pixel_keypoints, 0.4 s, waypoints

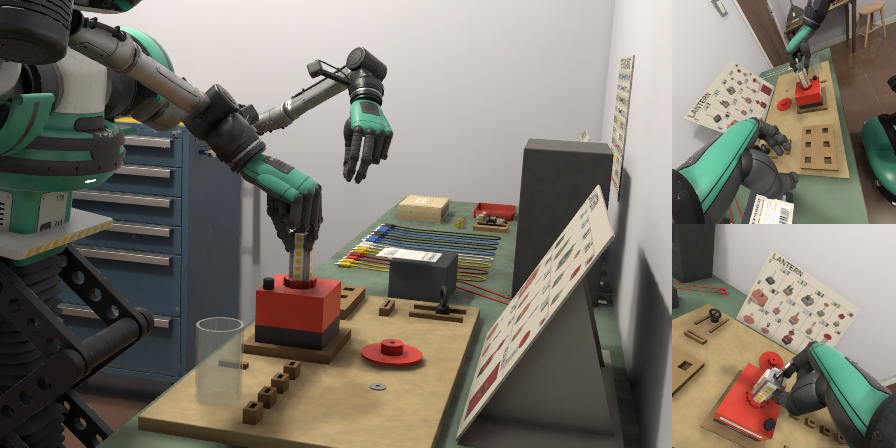R -52 26 1224, 8 94 32, 97 0 -26, 3, tips 15 33 125, 16 59 126, 7 45 63, -10 43 55, -22 42 51. L 27 -92 1545, -21 97 14, -23 -19 96, 32, tips 15 -23 124, 23 -70 126, 6 -71 126, -10 -40 66, -22 -40 60. Base. Camera 438, 4 -98 -19

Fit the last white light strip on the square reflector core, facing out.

R454406500453527501472527500t500496500i500503500r500499500l500500500 L528325500t500500500r500500499l500500500 B500500500
